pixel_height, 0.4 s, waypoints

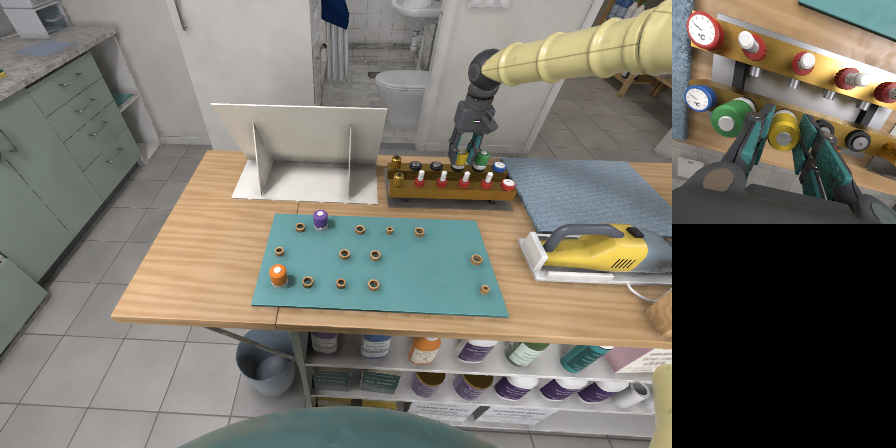R 351 520 776, 0 100 0, -100 0 5, 34. Base. Camera 622, 0 72 70, 100 0 0

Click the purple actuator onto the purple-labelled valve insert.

R460154102500500500510 B500500500
